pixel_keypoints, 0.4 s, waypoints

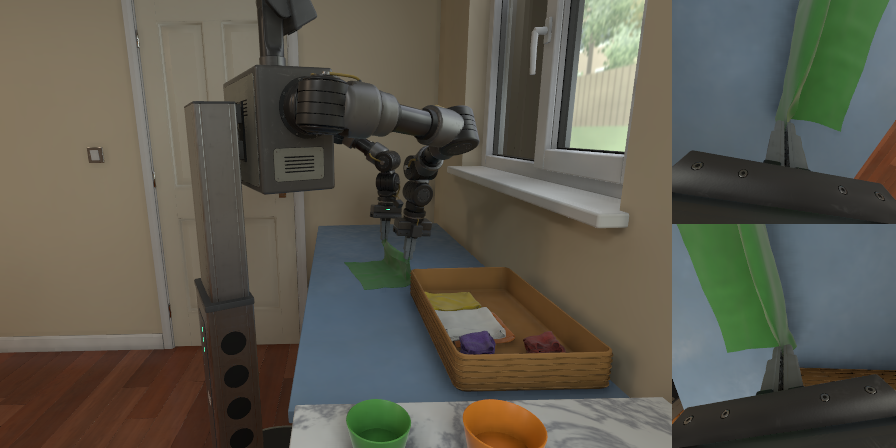R 234 101 1329, -9 95 30, 98 2 21, 2. L 184 49 1566, -5 99 11, -98 -3 -21, 2. Base. Camera 1299, -2 -97 -22

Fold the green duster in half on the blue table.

R567503501554554499558555497 L541480501533526499536527498 B500500500
